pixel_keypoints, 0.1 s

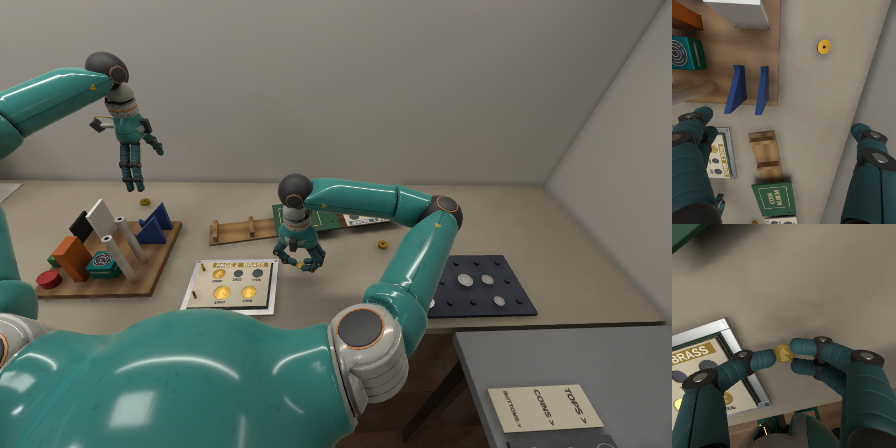R -91 106 772, -4 74 68, 98 16 -12, 13, tips 0 -17 129, 12 14 131, -12 14 131. L -485 -144 786, -6 73 68, -6 -68 73, 126, tips 0 83 140, 12 -82 142, -12 -82 142. Base. Camera 651, 6 -73 -68

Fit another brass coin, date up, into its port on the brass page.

R436512491437562491445563493t500504498i500496498m500497498 L295350500322395497303440504t500500500i500500500m500500500 B500500500
